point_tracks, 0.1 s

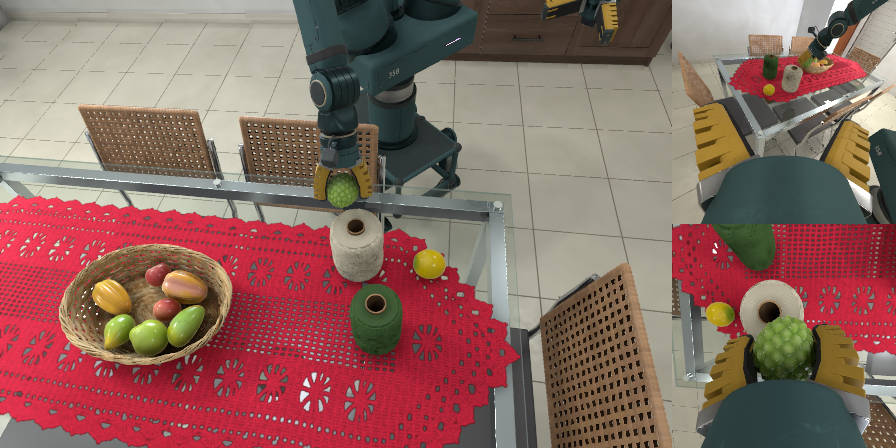R 14 -60 833, 8 88 48, -100 5 7, 58. L 468 -391 854, -68 72 -14, -69 -57 44, 87. Camera 844, -9 -58 -81
0: (337.2, 131.3, 0.775)
1: (362.4, 190.9, 0.830)
2: (322.0, 193.3, 0.835)
10: (607.9, -13.7, 0.871)
11: (547.3, 15.4, 0.877)
12: (597.9, 35.4, 0.830)

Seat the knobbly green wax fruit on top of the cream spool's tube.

0: (339.5, 135.2, 0.771)
1: (362.3, 195.0, 0.825)
2: (326.5, 197.1, 0.830)
10: (607.9, -13.8, 0.871)
11: (547.2, 15.3, 0.877)
12: (597.8, 35.4, 0.830)
